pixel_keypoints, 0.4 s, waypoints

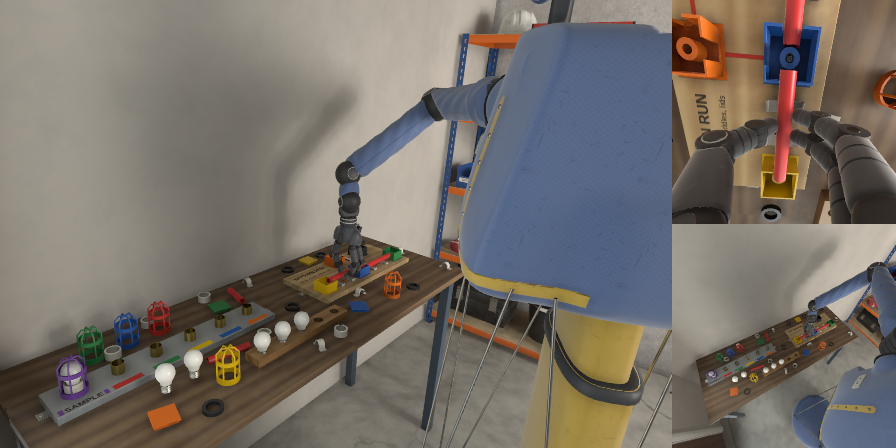R 34 169 1646, -5 95 32, 78 24 -58, 15, tips 0 -19 175, 15 19 177, -15 19 177. Base. Camera 744, 5 -95 -32

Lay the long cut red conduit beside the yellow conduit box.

R510526502505570499510572504t500504499i500496499m500497499 B500500500
